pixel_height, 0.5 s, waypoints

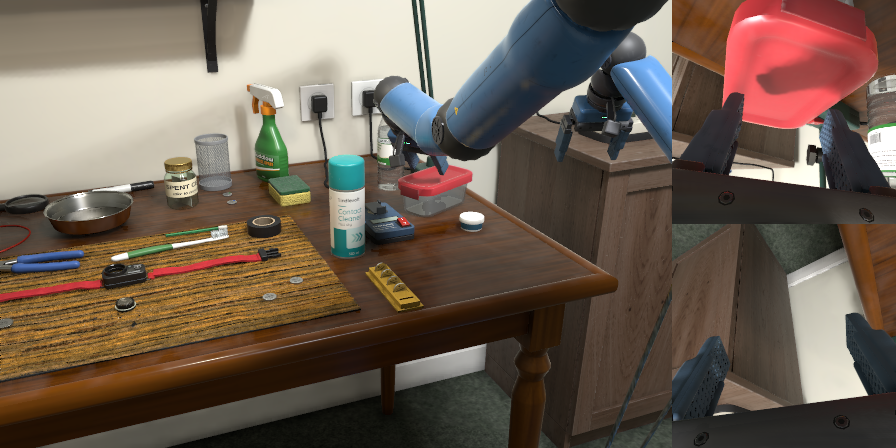R 481 370 1222, 0 90 43, -100 0 -1, 94. L 190 426 1348, 39 78 50, -78 -1 62, 62. Camera 533, -1 39 92, 100 3 0

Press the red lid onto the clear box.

R585151163 L435174074505494495500
